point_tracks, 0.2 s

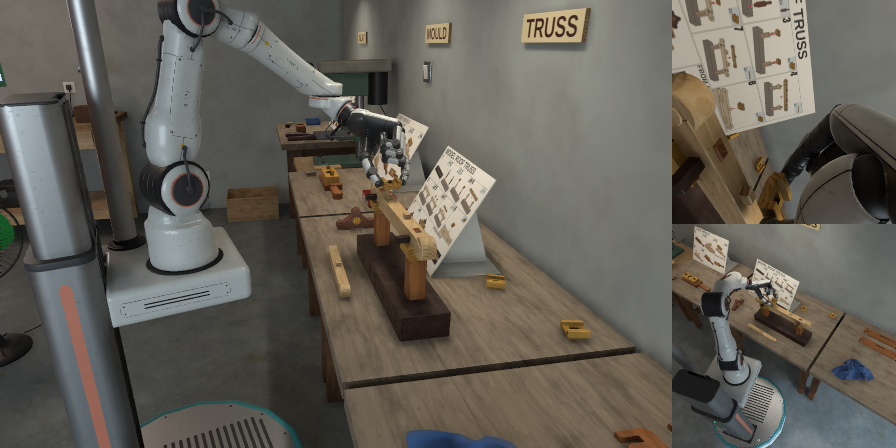R 136 -113 1190, 13 91 -40, 99 -9 13, 22, tips 22 37 176, 22 96 178, 9 64 89, -14 61 79, -31 59 72. Base. Camera 592, -2 -93 -36
0: (380.9, 138.1, 1.239)
1: (380.9, 178.5, 1.188)
2: (397.3, 177.3, 1.193)
3: (0.022, 0.037, 0.176)
4: (0.022, 0.096, 0.178)
5: (0.009, 0.064, 0.089)
6: (-0.014, 0.061, 0.079)
7: (-0.031, 0.059, 0.072)
base: (0.000, 0.000, 0.000)

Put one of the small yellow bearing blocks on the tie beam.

0: (380.6, 140.0, 1.239)
1: (383.5, 180.6, 1.191)
2: (393.9, 179.8, 1.194)
3: (0.023, 0.051, 0.173)
4: (0.024, 0.083, 0.175)
5: (0.009, 0.063, 0.089)
